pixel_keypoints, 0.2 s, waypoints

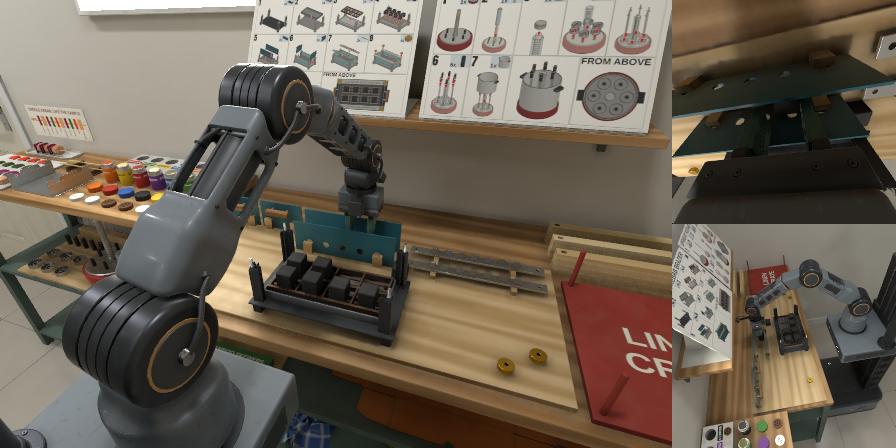R 60 8 890, 3 85 52, 94 16 -31, 39. Base. Camera 560, -3 -85 -52

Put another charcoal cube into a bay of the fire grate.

R524454518512516517535522518 B500500500
